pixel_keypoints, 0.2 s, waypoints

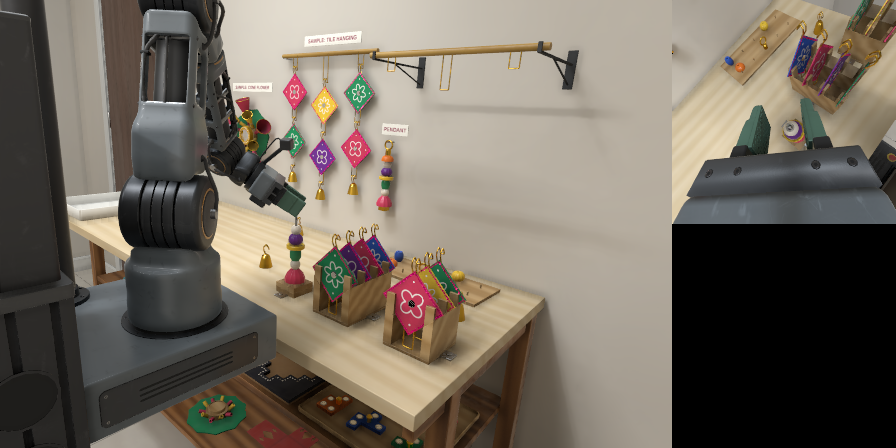R -86 -43 954, 80 56 21, 6 29 -96, 40. Base. Camera 410, 5 -97 -25

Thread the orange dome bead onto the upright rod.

R461423575501463575503473571 B500500500
